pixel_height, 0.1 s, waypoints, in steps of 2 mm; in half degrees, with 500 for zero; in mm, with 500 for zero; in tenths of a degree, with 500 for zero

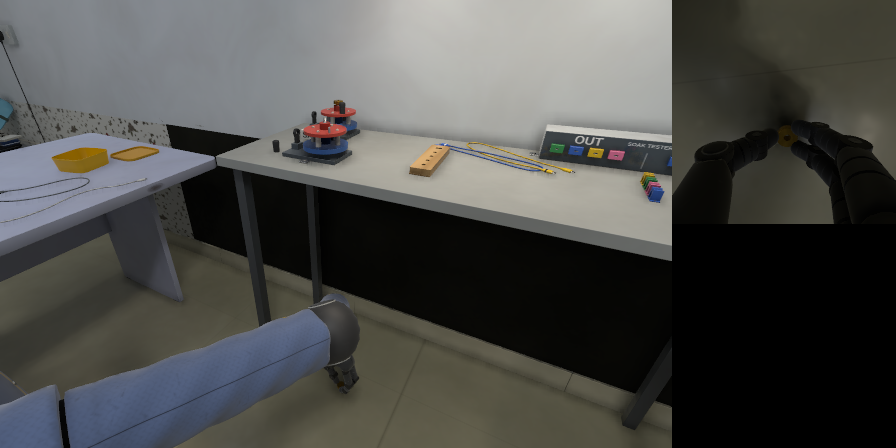R -4 1118 835, 0 100 0, 77 0 -63, 15, tips 0 -18 176, 15 18 177, -15 20 178. Base. Camera 1152, -1 48 87, 100 2 0

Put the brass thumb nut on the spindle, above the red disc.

R339366057500500500486t500518492i500488496m500483493 B499500500
